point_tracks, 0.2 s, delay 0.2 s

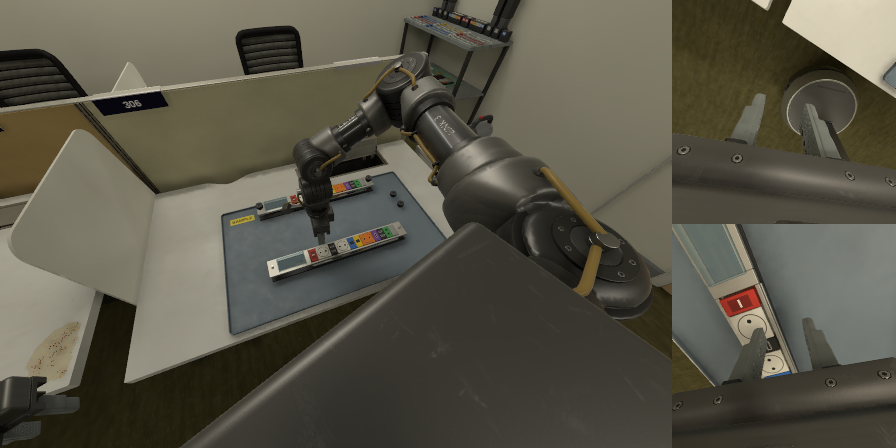R -53 35 730, 0 60 80, -25 -77 58, 42. L -465 315 364, 0 60 80, 81 -47 36, 42. Base. Head -36 53. Camera 687, 0 -60 -80
0: (316.6, 209.9, 0.635)
1: (320.8, 241.6, 0.712)
2: (317.0, 226.4, 0.748)
10: (-53.1, 425.0, 0.268)
11: (72.3, 402.1, 0.375)
12: (24.3, 431.7, 0.353)
base: (0.000, 0.000, 0.000)
head: (-0.631, 0.922)

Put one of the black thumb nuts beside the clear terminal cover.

0: (342.1, 193.8, 0.674)
1: (342.8, 225.6, 0.751)
2: (339.7, 211.7, 0.788)
10: (-53.2, 425.1, 0.269)
11: (72.1, 402.1, 0.375)
12: (24.2, 431.8, 0.353)
